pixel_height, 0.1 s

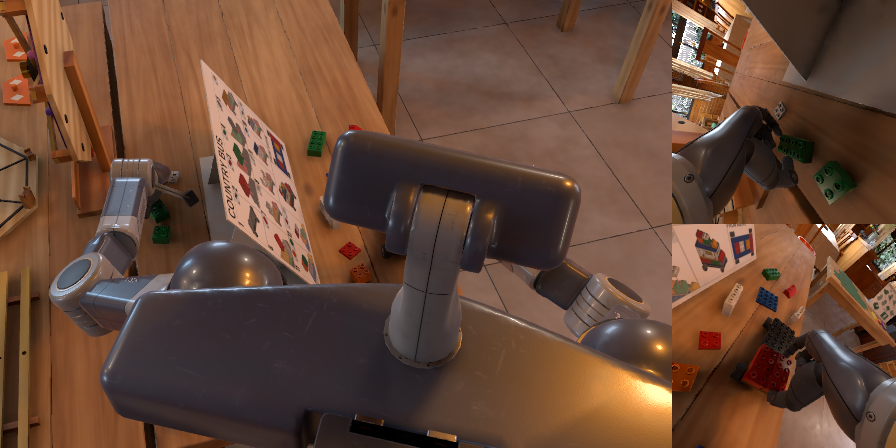R 146 1070 887, 0 100 1, -20 -1 98, 39, tips 15 9 124, 16 81 125, 6 45 63, -10 43 56, -22 42 51. L -382 1103 978, -30 95 6, -20 0 -98, 22, tips 17 -22 107, 17 -73 108, 6 -43 74, -10 -40 66, -21 -39 60. Base. Camera 1129, 0 77 64, 100 0 0

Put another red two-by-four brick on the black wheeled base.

R411225057500500500485t502532494i503468492m500500500r500500500l500500500 L152201026t500500500i500500500m500500499r500500500l499500500 B500500500
